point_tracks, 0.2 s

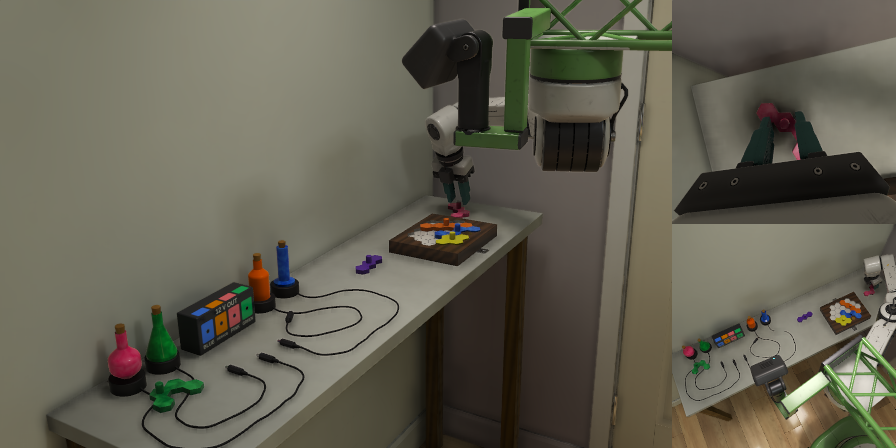R 322 -70 2076, 25 77 59, 81 16 -56, 32. Base. Camera 1484, -4 -94 -34
0: (450.1, 158.9, 2.006)
1: (448.9, 194.9, 2.090)
2: (466.6, 197.7, 2.061)
base: (0.000, 0.000, 0.000)

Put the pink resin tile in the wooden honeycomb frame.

0: (450.4, 162.1, 2.012)
1: (451.1, 198.2, 2.093)
2: (464.7, 200.5, 2.071)
